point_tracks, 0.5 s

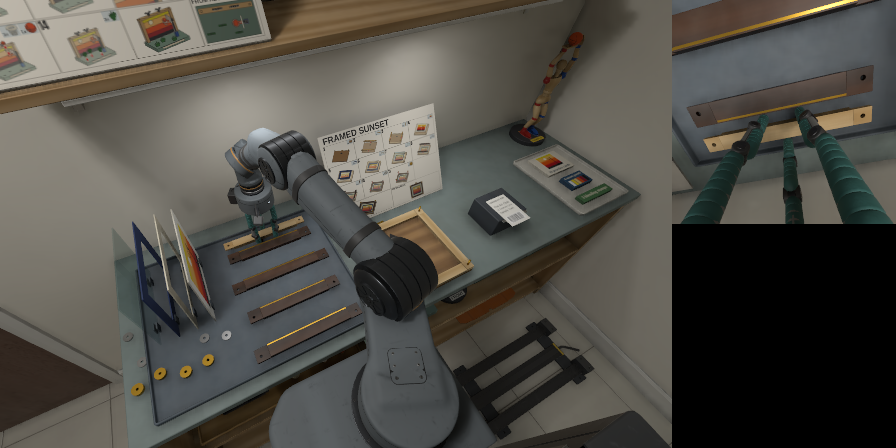R -224 28 1019, 0 64 77, -55 64 -53, 49. Base. Head -26 50. Camera 826, 0 -64 -77
0: (257.0, 206.1, 0.926)
1: (271.3, 224.8, 1.037)
2: (256.8, 239.1, 1.000)
base: (0.000, 0.000, 0.000)
head: (-0.447, 0.879)

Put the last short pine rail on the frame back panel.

0: (257.3, 206.6, 0.928)
1: (269.2, 227.3, 1.033)
2: (259.2, 237.2, 1.008)
head: (-0.445, 0.879)
